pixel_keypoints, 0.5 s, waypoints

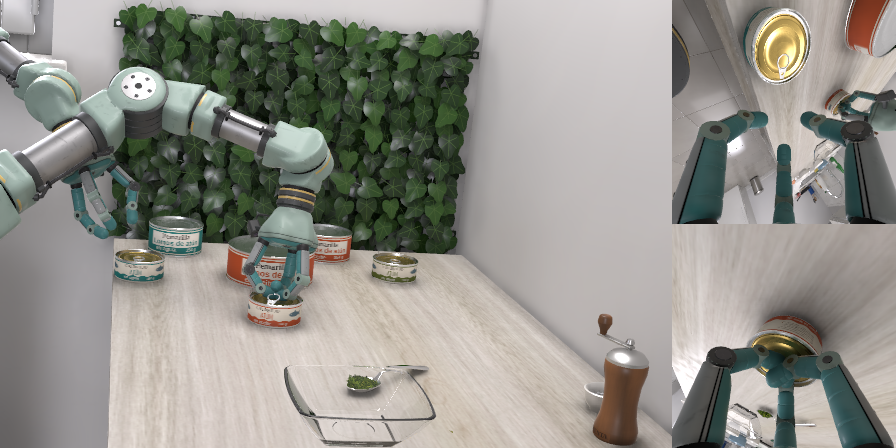R -95 123 1654, -19 97 -13, 95 22 23, 0, tips 0 -7 128, -8 -5 115, -4 5 128. L -365 -2 1733, 45 89 -9, 79 -35 50, 44, tips 0 30 146, 25 -15 146, -26 -15 147. Camera 523, 10 -97 -22

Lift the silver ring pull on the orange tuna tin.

R452487490427596495450602497t500486505i525514518m486505505 L249401500295488499263507500t500500500i500500500m500500499
